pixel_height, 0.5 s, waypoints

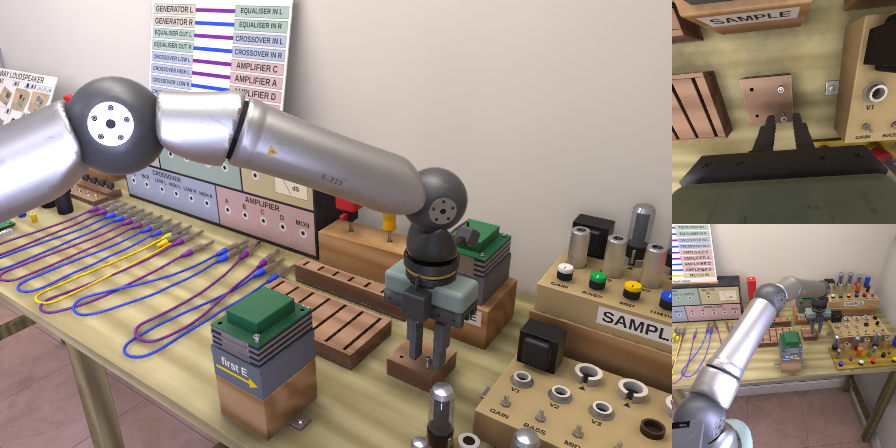R 108 485 635, 0 100 -1, 80 0 -61, 25. Camera 539, -1 41 91, 100 3 0

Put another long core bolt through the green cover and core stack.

R426353053500500500478
